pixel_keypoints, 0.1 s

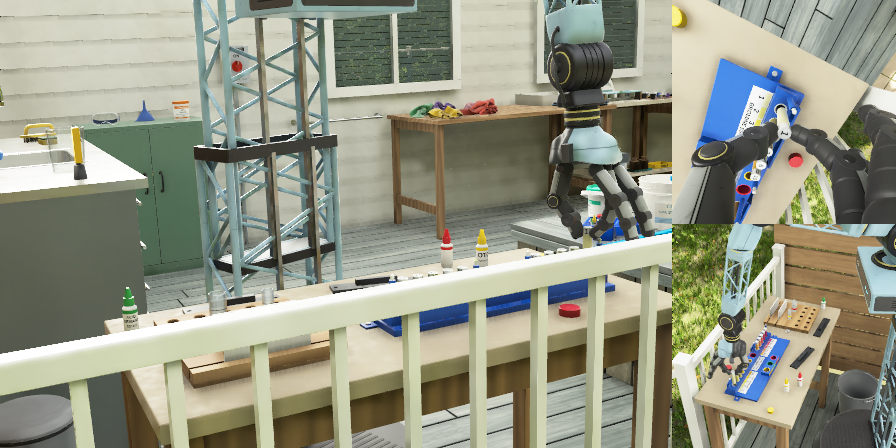R 439 4 1378, 9 98 16, 71 5 -70, 10, tips 0 -17 176, 30 94 176, 0 15 177, -30 94 176. Camera 432, -5 -98 -21

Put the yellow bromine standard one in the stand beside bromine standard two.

R745409500742510499753511504t500509496i500500500m500486494r500500500
